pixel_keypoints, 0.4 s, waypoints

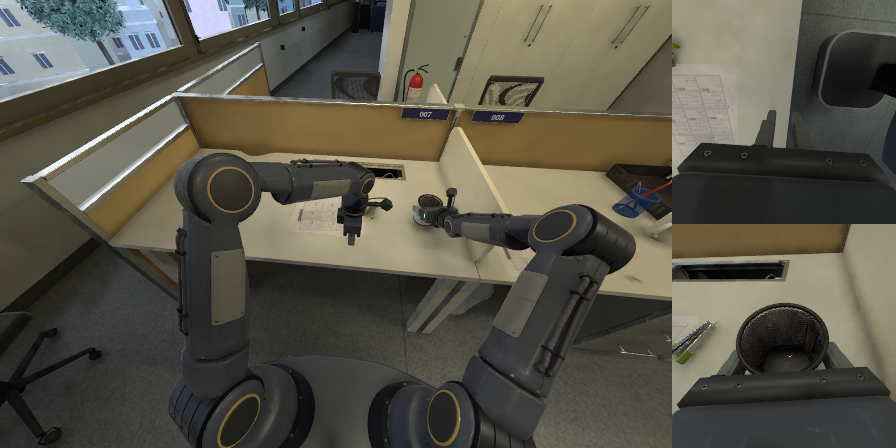R 356 -63 879, -6 -30 95, 100 -5 5, 85. L 49 44 703, 0 68 74, -12 73 -67, 21. Camera 1436, 0 -67 -75

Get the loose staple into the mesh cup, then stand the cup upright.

R604490526577478523599477522 L517478500
